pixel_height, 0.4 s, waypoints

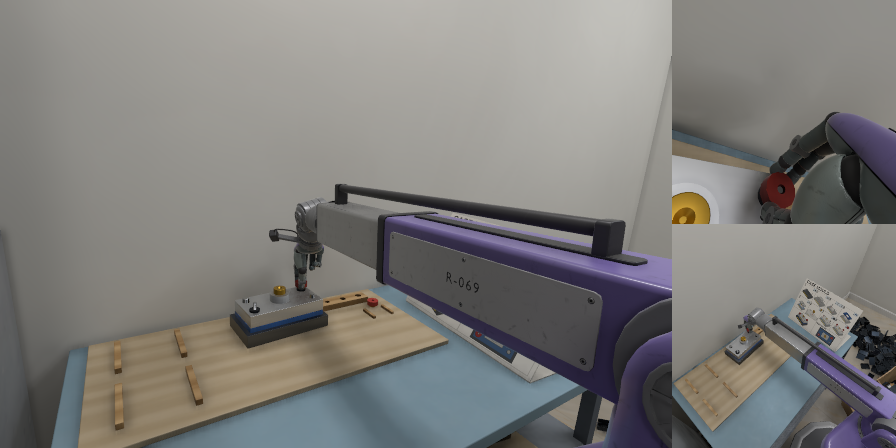R -76 368 911, -1 100 -1, -15 1 99, 23, tips 15 28 121, 24 66 123, 6 67 123, -9 29 72, -16 31 62. Base. Camera 473, 1 23 97, 100 -4 0

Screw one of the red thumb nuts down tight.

R300280105500598498485t502518494i498491498m499488496r500499494l500499496 B500500500
